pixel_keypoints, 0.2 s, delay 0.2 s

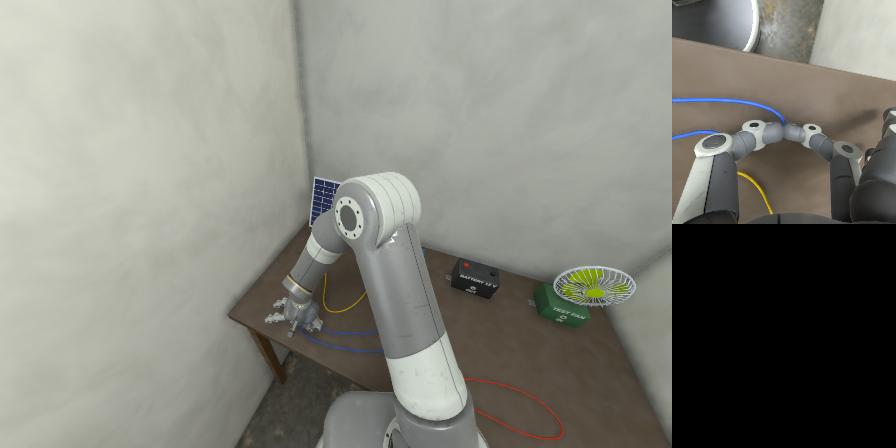R -124 372 825, -9 74 67, -95 -27 17, 0, tips 0 -12 160, 30 124 157, 0 8 162, -30 124 157. Base. Camera 1771, 0 -76 -65

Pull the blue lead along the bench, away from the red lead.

R446615523450641521445637521t500520484i500492507m500468474r500492507 B500500500
